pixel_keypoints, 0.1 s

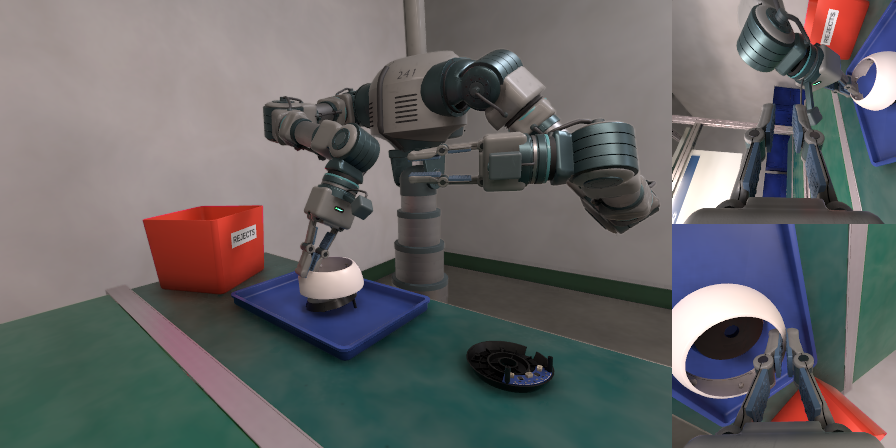R -48 75 585, -36 93 -5, -79 -34 -51, 3. L 122 -83 511, -93 0 36, 11 95 28, 18. Camera 264, -6 -98 -19

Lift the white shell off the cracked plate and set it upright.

R496457497474558495465555499 L673405501583433501581394501
